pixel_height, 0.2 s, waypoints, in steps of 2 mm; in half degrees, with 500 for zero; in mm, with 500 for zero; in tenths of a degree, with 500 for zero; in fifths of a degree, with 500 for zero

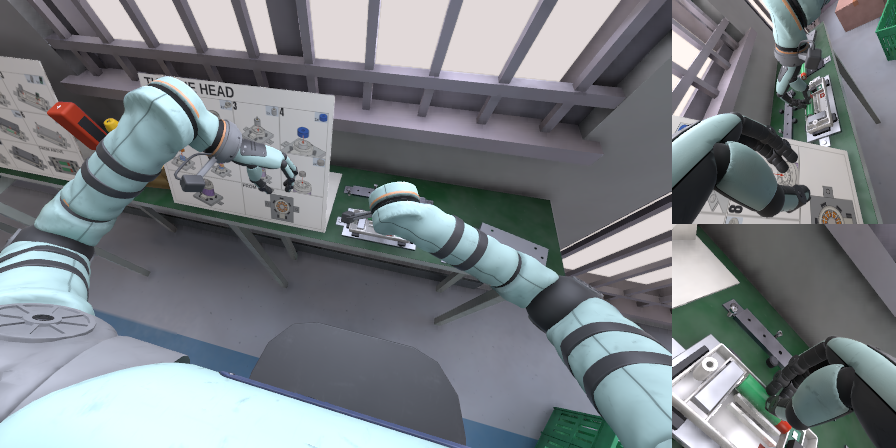R 92 505 305, 0 100 0, 24 0 97, 0, tips 13 35 103, 20 46 105, 5 45 104. L -127 380 298, 1 100 0, -96 1 -28, 23, tips 13 -22 104, 20 -57 105, 6 -57 105. Base. Head 14 52. Camera 1323, -3 87 49, 100 4 0

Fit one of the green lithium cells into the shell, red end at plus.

R381216404500500500500t500502500i500499500m500500501 L277186472m500499500
